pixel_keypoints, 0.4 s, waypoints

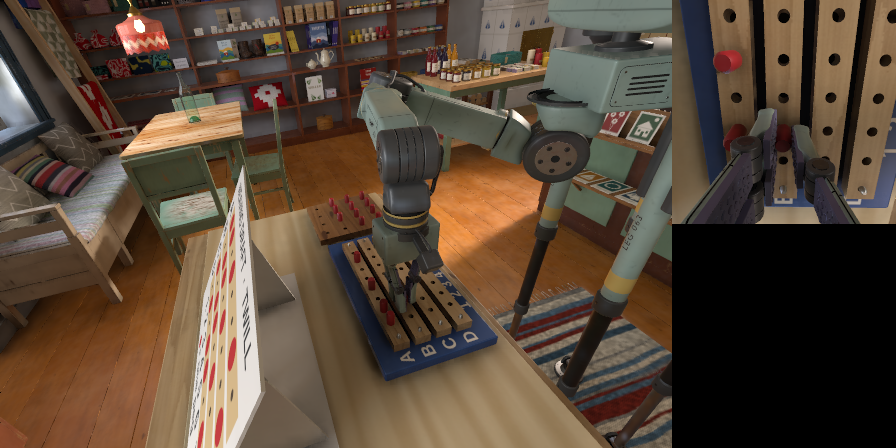R 114 118 537, 10 84 54, 96 -23 17, 10. Base. Camera 472, -11 -83 -54

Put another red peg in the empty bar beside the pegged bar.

R567516498555608498578598502 B500500500
